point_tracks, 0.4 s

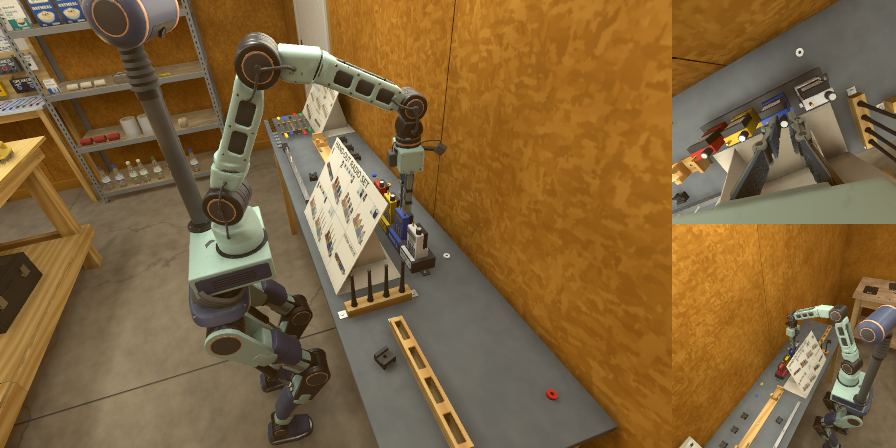R 197 -60 991, 9 79 61, 9 60 -79, 15. Base. Camera 1590, -9 -79 -61
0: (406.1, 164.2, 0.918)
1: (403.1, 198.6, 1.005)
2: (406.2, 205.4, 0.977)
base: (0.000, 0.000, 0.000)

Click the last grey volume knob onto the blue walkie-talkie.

0: (405.8, 169.3, 0.927)
1: (403.7, 204.4, 1.008)
2: (405.4, 208.3, 0.992)
